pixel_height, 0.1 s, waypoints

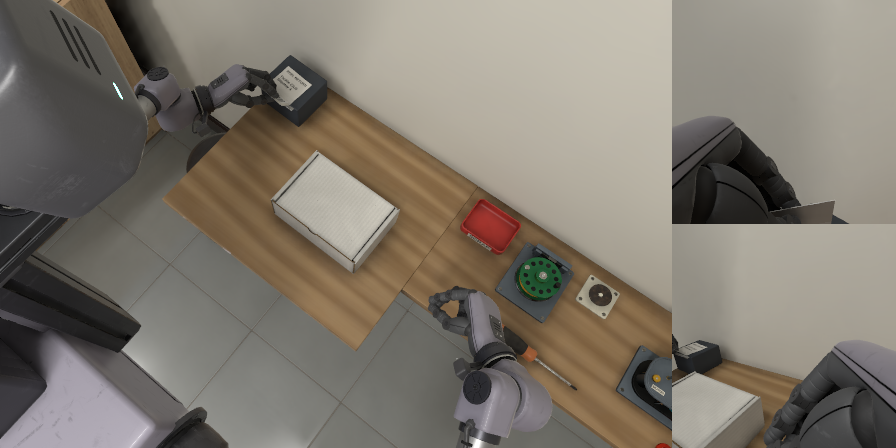R 187 919 206, -58 74 35, 38 -14 91, 0, tips 15 41 124, 21 51 125, 5 49 125, -12 41 61, -27 39 55. L -133 1033 711, 80 59 10, -45 70 -55, 0, tips 15 -43 123, 21 -53 125, 5 -54 124, -11 -40 60, -27 -38 54. Base. Camera 1132, 1 93 36, 100 -1 0

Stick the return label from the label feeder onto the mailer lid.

R435303213t501504499i500498499m500500500r500500500l500499500 L270090109500499500500t501494498i500506497m500502498r500499498l500499499 B500500500
